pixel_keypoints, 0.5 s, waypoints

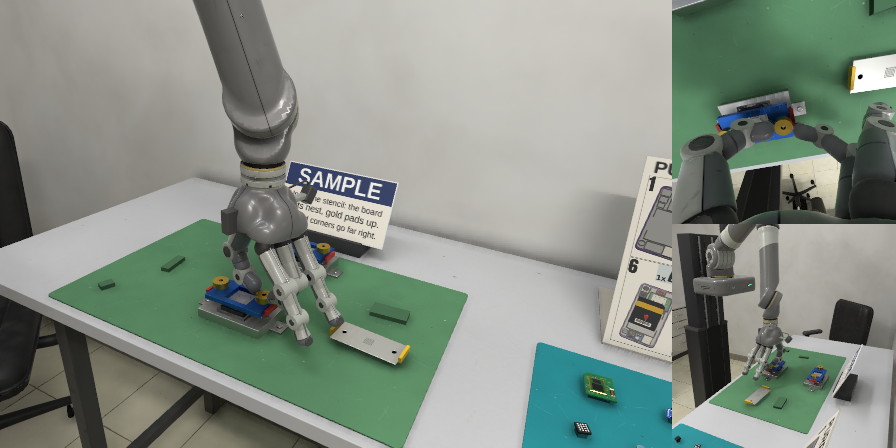R -106 106 684, -5 91 40, 74 31 -59, 22, tips 0 -24 158, 30 113 166, 0 21 160, -30 113 165. Camera 1254, 6 -91 -41

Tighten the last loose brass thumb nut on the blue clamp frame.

R427494501414608470441600532t500500500i500512490m500500500r500511492
